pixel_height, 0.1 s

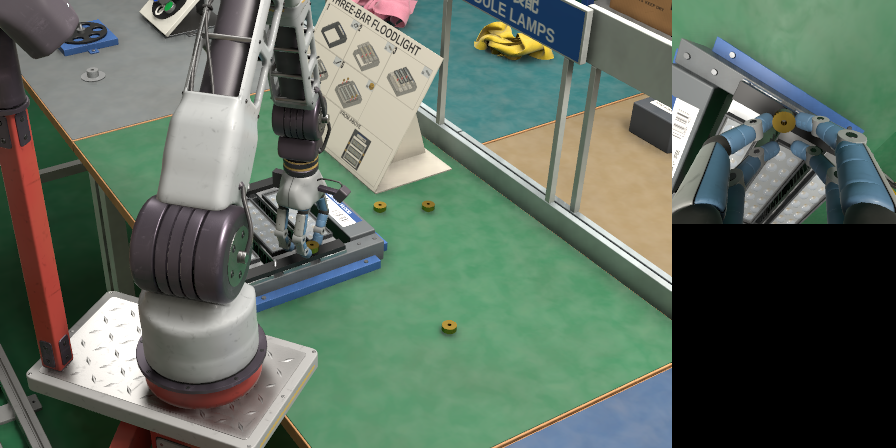R -57 1052 1499, 0 100 0, -44 0 -90, 22, tips 18 -18 147, 18 20 146, -18 15 147, -18 -13 147. Base. Camera 1128, 0 56 83, 100 0 0

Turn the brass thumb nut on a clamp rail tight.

R303240076500524500481t500518492i500475490m500480489r500521489
